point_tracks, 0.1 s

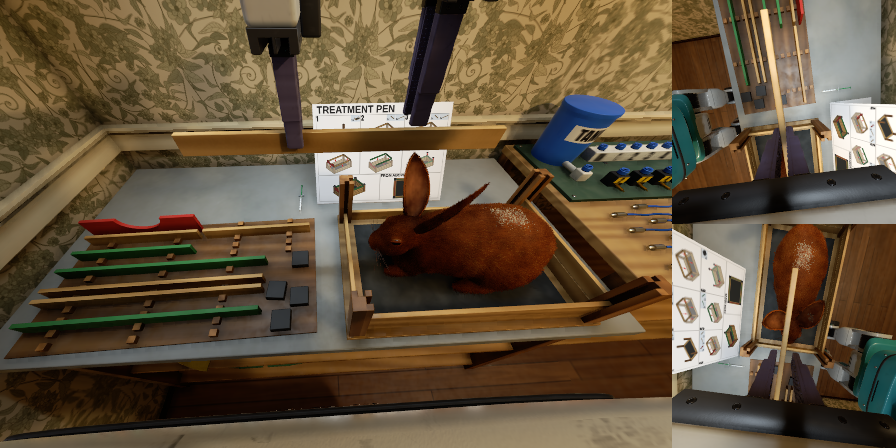R 117 -165 326, 1 65 76, 5 76 -65, 26. L -63 -136 348, -1 65 76, -6 -76 65, 9. Base. Head -3 50. Camera 1341, 0 -64 -77
0: (445.1, -8.7, 0.235)
1: (410.9, 103.1, 0.341)
2: (419.8, 116.8, 0.311)
10: (281.0, 36.5, 0.256)
11: (294.9, 130.9, 0.357)
12: (293.7, 140.6, 0.338)
base: (0.000, 0.000, 0.000)
head: (-0.053, 0.871)

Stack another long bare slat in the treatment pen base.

0: (414.3, 12.6, 0.248)
1: (390.0, 113.8, 0.354)
2: (396.6, 128.1, 0.324)
10: (287.8, 36.5, 0.257)
11: (300.2, 132.1, 0.355)
12: (299.6, 138.7, 0.342)
head: (-0.051, 0.869)
